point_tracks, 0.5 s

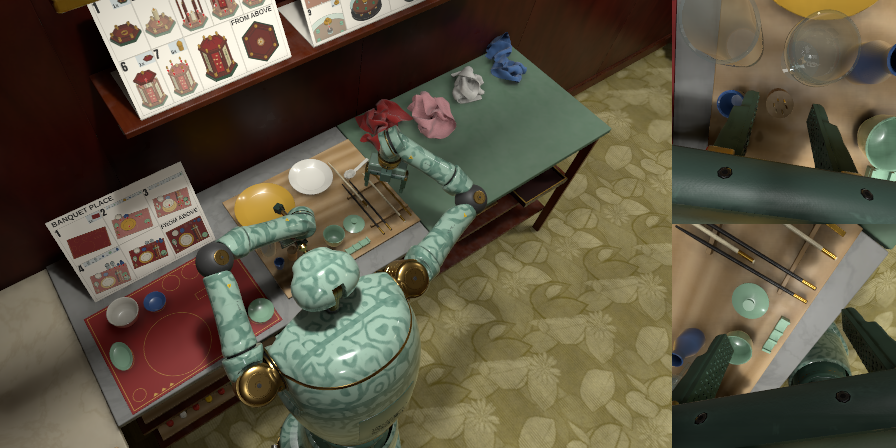R 150 -121 1734, -4 52 85, 98 20 -8, 99. L -141 52 1752, -21 27 94, 85 -43 31, 45. Base. Camera 1627, 3 -54 -84
0: (387.8, 160.4, 1.632)
1: (364.4, 180.5, 1.739)
2: (401.8, 188.0, 1.729)
10: (295.9, 229.7, 1.639)
11: (299.2, 235.0, 1.762)
12: (281.3, 244.0, 1.742)
base: (0.000, 0.000, 0.000)

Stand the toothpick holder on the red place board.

10: (295.8, 232.4, 1.649)
11: (299.1, 237.2, 1.772)
12: (281.3, 246.1, 1.752)
